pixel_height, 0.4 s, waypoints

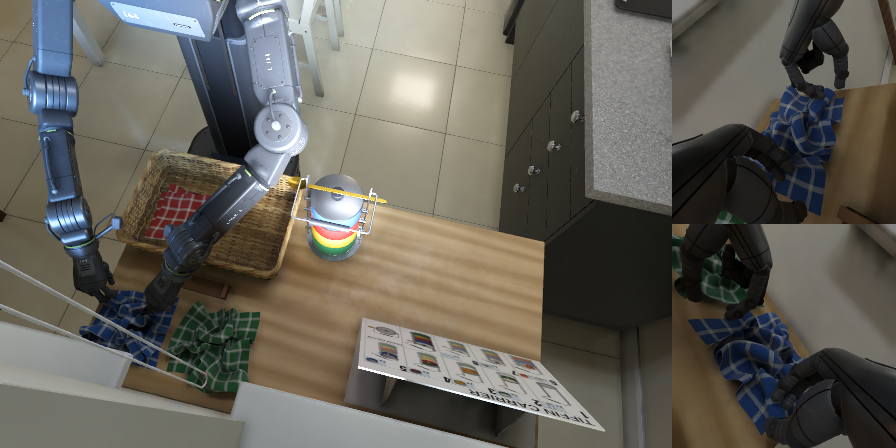R -476 1029 305, 1 100 -5, 20 -5 -98, 14, tips 13 27 104, 20 53 105, 5 54 105, -8 34 55, -18 33 50. L -342 1024 282, -3 100 -2, 73 4 68, 26, tips 12 -20 104, 20 -59 106, 5 -59 105, -8 -34 55, -18 -33 50. Base. Camera 1069, 4 91 42, 100 -4 0

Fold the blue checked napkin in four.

R110284032498494499489t500505501i500493500m500493500r500500500l500500501 L166297042500497500499t500500500i500500500m500500500r500500500l500500500 B500500500
